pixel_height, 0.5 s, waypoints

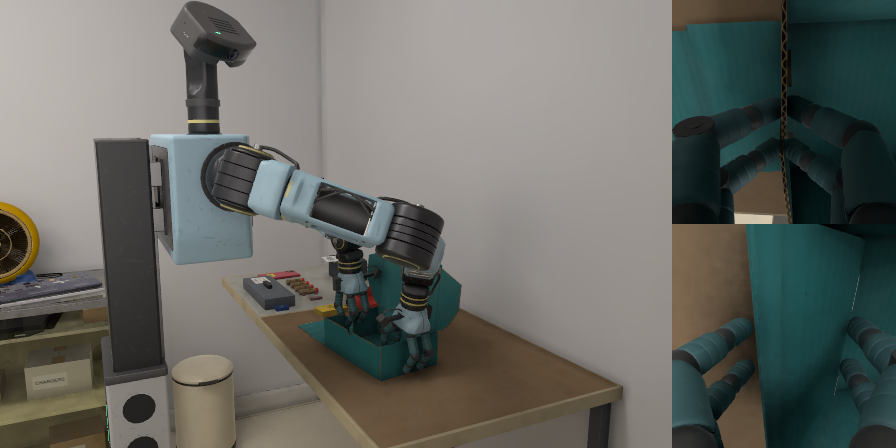R 150 513 1174, -10 98 17, -53 -20 83, 67, tips 18 -30 131, 19 53 131, -19 54 131, -19 -32 131. L 40 493 1363, 5 100 2, 48 -1 -88, 0, tips 18 6 129, 19 -7 124, -19 -8 127, -19 6 127. Base. Camera 541, 0 17 98, 100 1 0

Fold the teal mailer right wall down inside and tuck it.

R405360023495500496492t500507500i500499500m500501499r500509500 L352321046499500501500t500489494i500515491m500515491r500487493 B500500500
